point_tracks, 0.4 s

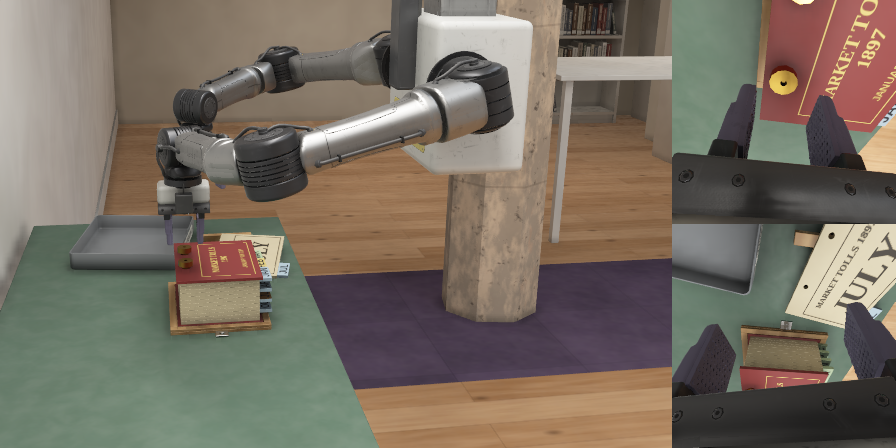R -304 -87 2053, -1 95 30, 88 -13 45, 94. L -286 22 1764, -1 95 30, 98 -4 17, 45. Base. Camera 1519, 2 -95 -30
0: (195.2, 129.7, 2.017)
1: (172.0, 186.3, 2.027)
2: (221.2, 180.6, 2.078)
10: (181.7, 173.1, 1.728)
11: (201.3, 234.0, 1.770)
12: (166.6, 235.4, 1.759)
base: (0.000, 0.000, 0.000)

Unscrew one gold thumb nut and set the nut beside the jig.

0: (195.2, 129.7, 2.017)
1: (172.0, 186.2, 2.027)
2: (221.2, 180.6, 2.079)
10: (182.1, 187.9, 1.735)
11: (200.1, 249.6, 1.769)
12: (168.0, 248.0, 1.774)
